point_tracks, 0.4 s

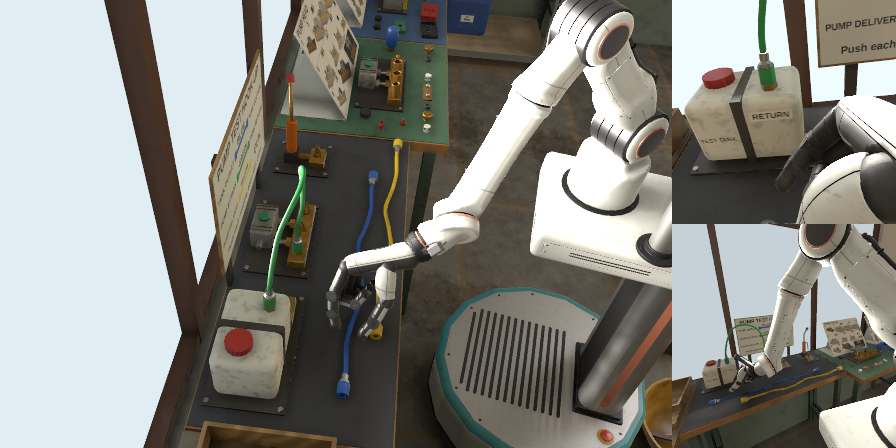R 29 199 1257, -29 95 9, -93 -30 20, 18, tips 22 38 176, 22 95 178, 9 61 105, -14 58 93, -30 55 84. Camera 1115, 4 -69 -72
0: (367.3, 266.4, 1.247)
1: (358.5, 327.1, 1.253)
2: (340.4, 320.6, 1.261)
3: (0.022, 0.038, 0.176)
4: (0.022, 0.095, 0.178)
5: (0.009, 0.061, 0.105)
6: (-0.014, 0.058, 0.093)
7: (-0.030, 0.055, 0.084)

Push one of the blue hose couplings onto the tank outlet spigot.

0: (362.6, 282.0, 1.219)
1: (364.4, 344.2, 1.228)
2: (345.1, 341.4, 1.231)
4: (0.021, 0.094, 0.178)
